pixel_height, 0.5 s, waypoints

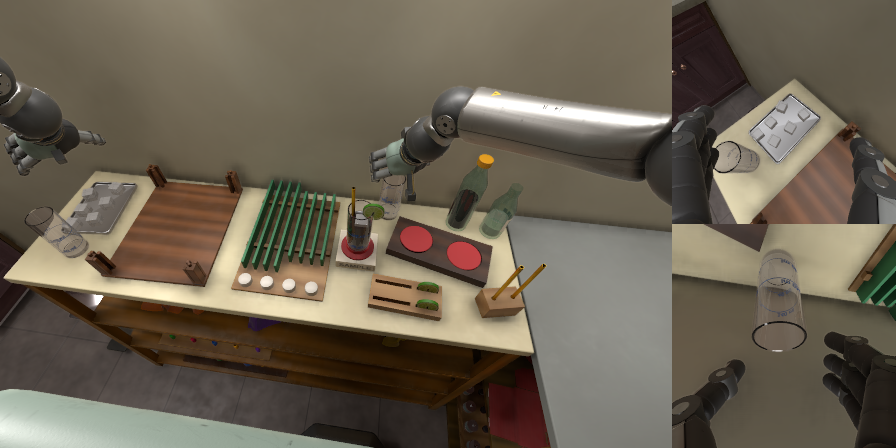R 147 547 599, -7 81 58, -99 1 -13, 77, tips 0 -48 145, 23 47 147, 0 47 147, -23 47 147. L -596 454 553, -52 70 48, 77 15 62, 126, tips 0 76 145, 23 -74 147, 0 -74 147, -23 -74 147. Base. Head 8 52. Camera 722, 0 79 61, 100 0 0

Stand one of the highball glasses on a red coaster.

R393183121499500500501t500500500i500500500m500500500r500500500 L059149267 B500500500 E501500
